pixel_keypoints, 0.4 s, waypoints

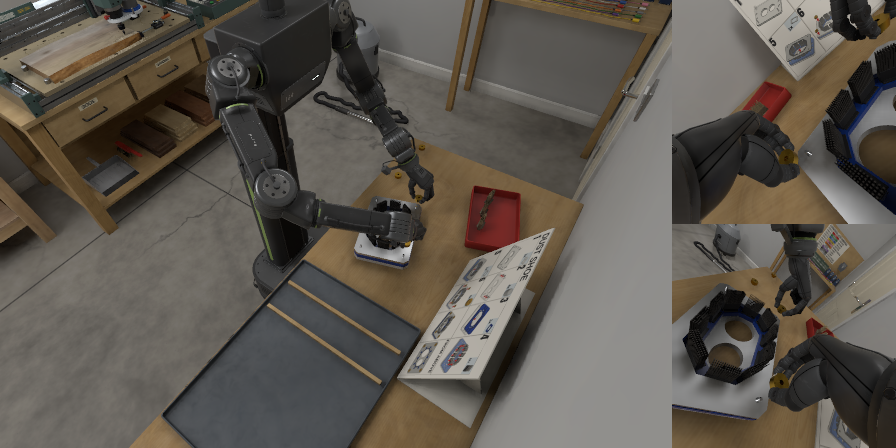R 198 49 1147, 5 63 78, 60 -64 48, 16, tips 13 24 104, 20 51 105, 5 53 105, -9 36 47, -18 35 43. L 262 -82 1282, 5 63 78, -84 -40 37, 16, tips 13 -23 104, 20 -51 105, 4 -53 105, -9 -35 47, -18 -35 42. Base. Camera 1873, -5 -63 -78

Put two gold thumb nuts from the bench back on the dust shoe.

R570498508564542510569533504t502517494i498490496m499491496r500500500l500500500 L583424489575464488581467492t501483495i499509497m500509497r500500500l501501501 B500500500
